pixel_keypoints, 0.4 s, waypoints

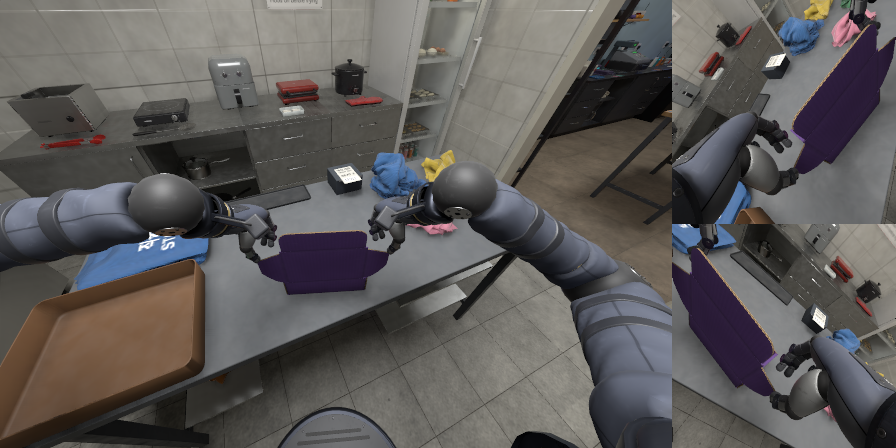R 106 38 487, 0 73 69, -42 -62 66, 29, tips 15 25 124, 24 69 125, 6 68 125, -10 40 66, -22 39 59. L -157 52 472, 0 72 69, -28 66 -70, 29, tips 15 -24 125, 24 -69 125, 6 -69 126, -10 -41 66, -22 -39 60. Base. Camera 1418, 0 -72 -70

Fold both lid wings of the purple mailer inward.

R552487581t500500500i500500500m500500500r500500500l500500500 L416498582425567575434545562t500500500i500501500r500500500l500500500 B500500500
